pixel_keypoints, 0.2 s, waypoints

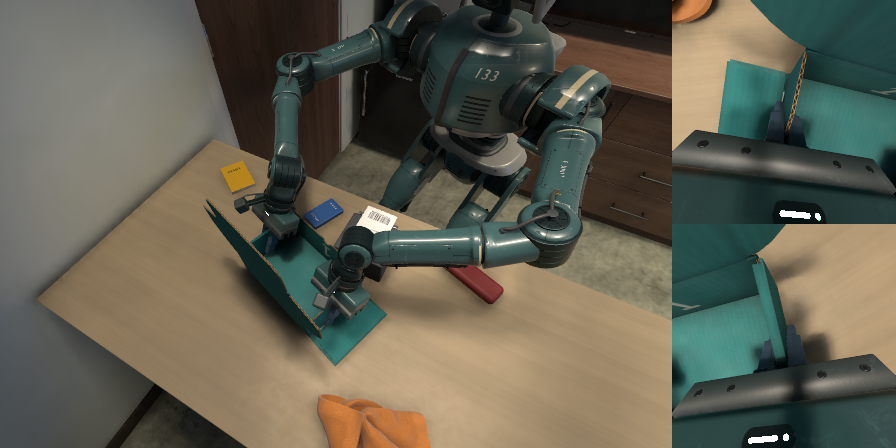R -165 52 840, -29 76 58, -67 -60 44, 10. L -18 199 740, -27 76 60, -68 -59 44, 3. Base. Camera 734, -1 -59 -81

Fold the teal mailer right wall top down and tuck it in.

R443482523436544522431535518 L507589527489638523493646527 B500500500
